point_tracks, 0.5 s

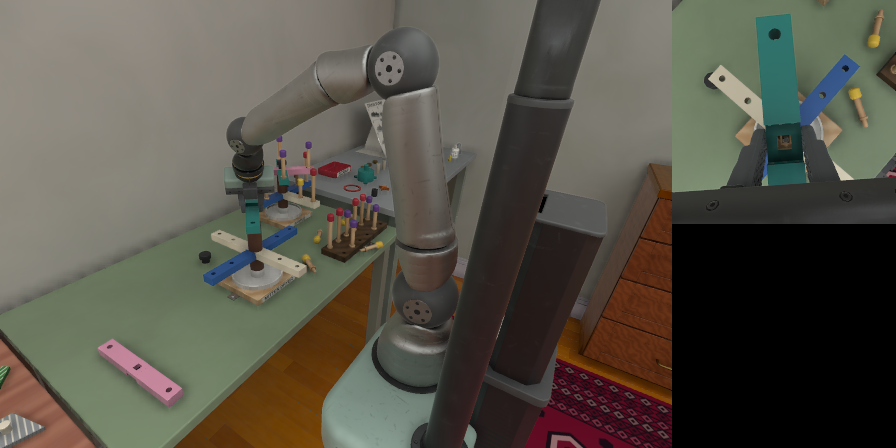R -213 -44 910, -13 61 78, 98 -7 21, 32. Base. Camera 618, 4 -89 -46
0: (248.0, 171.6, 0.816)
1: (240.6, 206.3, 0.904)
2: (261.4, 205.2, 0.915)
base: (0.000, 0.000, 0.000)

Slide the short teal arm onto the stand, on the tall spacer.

0: (248.3, 176.9, 0.822)
1: (247.6, 210.8, 0.913)
2: (255.7, 210.3, 0.917)
